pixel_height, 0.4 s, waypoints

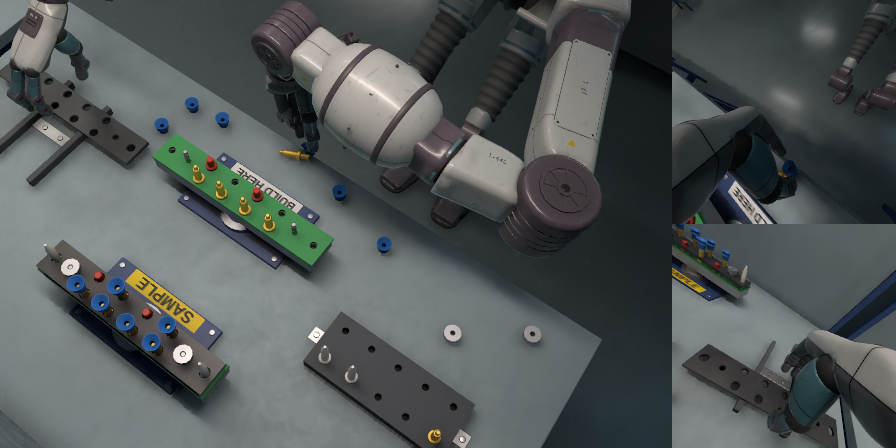R -471 979 761, 0 100 0, -59 0 -81, 71, tips 22 12 154, 30 104 155, 6 104 155. L -38 1018 692, 22 87 -44, 41 -49 -77, 23, tips 22 -28 153, 23 -89 155, 9 -54 93. Base. Camera 1058, 2 89 45, 100 -2 0

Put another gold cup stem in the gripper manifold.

R060087078500500500499t500500500i500500500m500500500 L306141026500500499500t500500500i500500500m499500500 B500500500
